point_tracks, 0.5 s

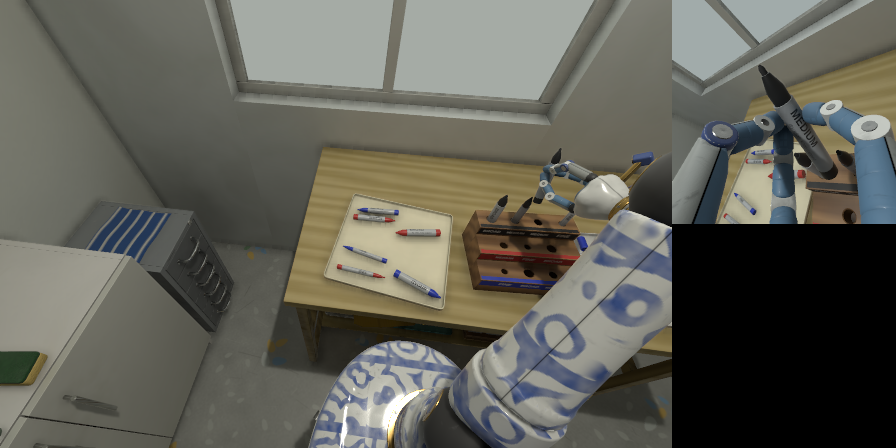R 464 -109 661, -32 -55 77, 42 65 64, 12, tips 0 -8 147, 22 14 147, -7 3 146. Base. Camera 750, 0 -61 -79
0: (604.5, 200.0, 0.569)
1: (549.2, 167.1, 0.651)
2: (548.9, 178.2, 0.671)
3: (0.000, -0.008, 0.147)
4: (0.022, 0.014, 0.147)
5: (-0.007, 0.003, 0.146)
base: (0.000, 0.000, 0.000)

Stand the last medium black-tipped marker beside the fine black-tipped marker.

0: (599.3, 230.2, 0.620)
1: (565.2, 186.0, 0.688)
2: (564.5, 191.2, 0.702)
3: (0.000, -0.005, 0.145)
4: (0.015, 0.009, 0.145)
5: (-0.002, 0.002, 0.143)
